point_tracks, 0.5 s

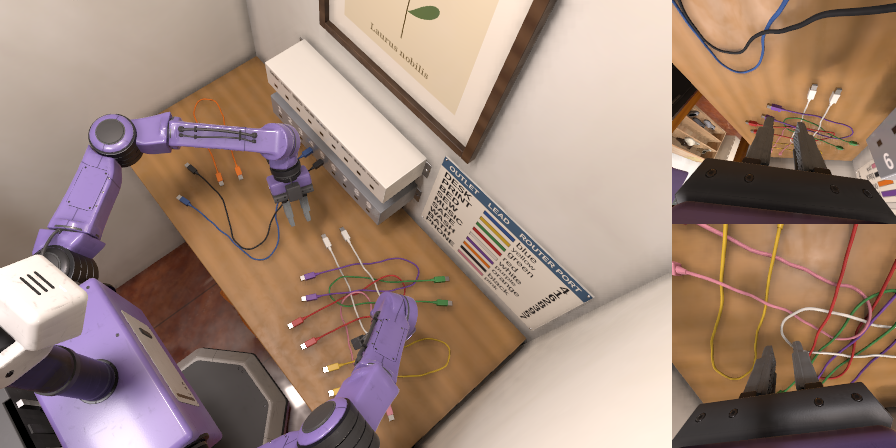R 131 247 1158, 7 34 94, -68 -67 29, 26. L -90 -17 1189, 17 78 61, 93 -32 16, 30. Base. Camera 1220, 1 -40 -91
0: (392.1, 319.6, 1.046)
1: (397.0, 334.4, 1.152)
2: (383.2, 320.2, 1.165)
10: (286.8, 174.8, 1.116)
11: (307.5, 212.7, 1.193)
12: (288.2, 219.2, 1.185)
base: (0.000, 0.000, 0.000)

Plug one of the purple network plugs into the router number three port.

10: (301.5, 187.0, 1.118)
11: (312.5, 229.4, 1.189)
12: (291.0, 228.4, 1.189)
